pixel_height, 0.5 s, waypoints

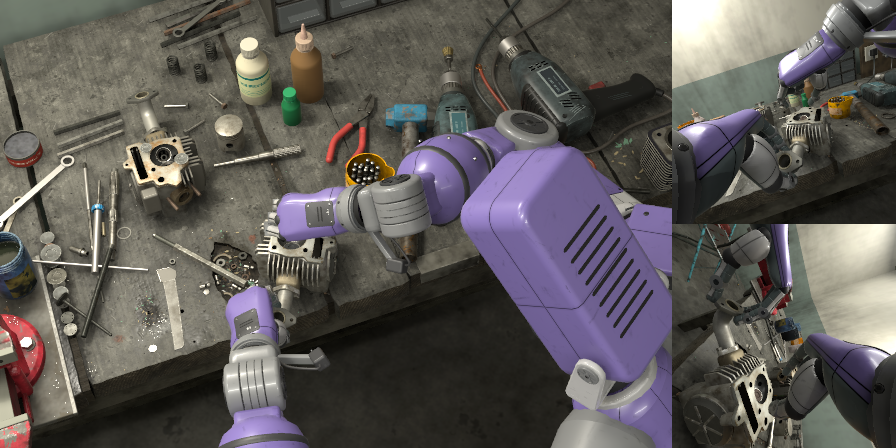R -118 1339 903, -29 78 55, -95 -19 -23, 28, tips 15 17 125, 15 77 126, 7 44 74, -10 40 66. L -140 1384 772, 19 90 40, 38 31 -87, 27, tips 14 -23 125, 21 -66 126, 4 -65 126, -12 -61 122. Camera 1464, -3 83 56, 100 4 0

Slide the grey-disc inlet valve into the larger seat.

R295211182489500495512t500492500i500508500m500500500r500500500 L276318082500500500525t501514500i500485499m500484499r500482500
